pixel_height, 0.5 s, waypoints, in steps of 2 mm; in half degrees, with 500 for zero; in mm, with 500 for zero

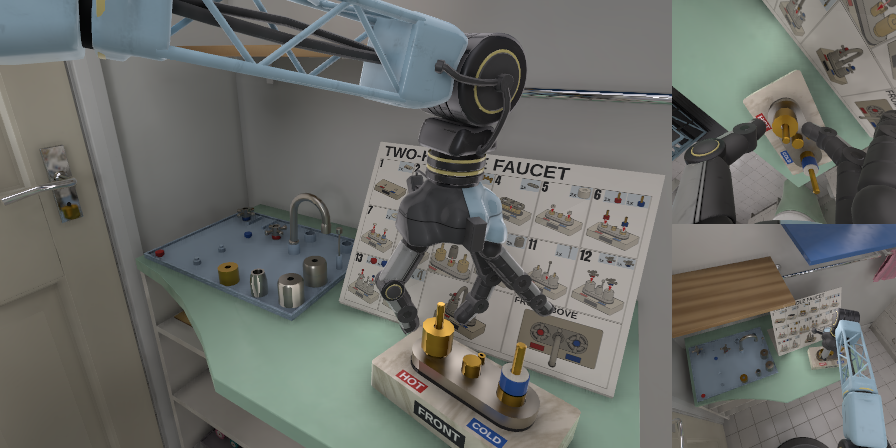R 124 309 425, -1 100 2, 98 0 20, 48, tips 0 -37 176, 30 123 159, 0 35 178, -30 124 157. Camera 1250, 0 40 92, 100 1 0

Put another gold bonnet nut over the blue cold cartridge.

R384275481500483500499t500500500i500503498m500500500r500501499
